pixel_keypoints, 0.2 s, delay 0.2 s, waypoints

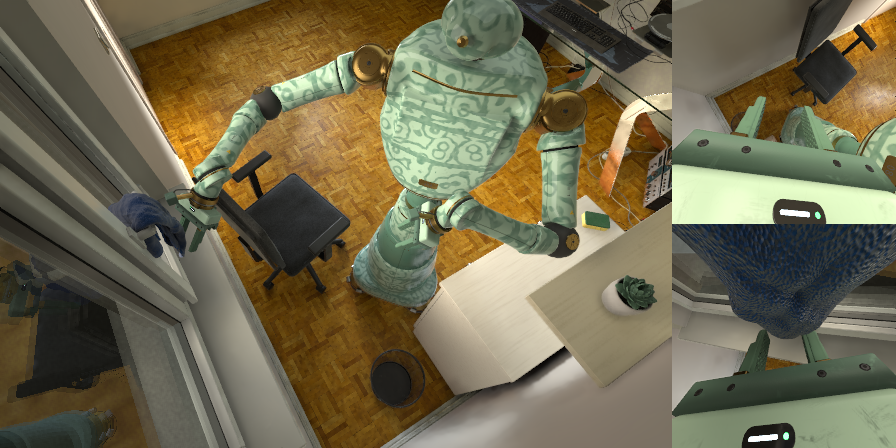R -396 47 1014, -45 82 36, -77 -56 31, 43. L 182 33 1055, -54 31 78, 17 -87 46, 50. Camera 2236, -1 -46 -89

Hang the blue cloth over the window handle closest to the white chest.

R383453504377521502360499504 L596496500
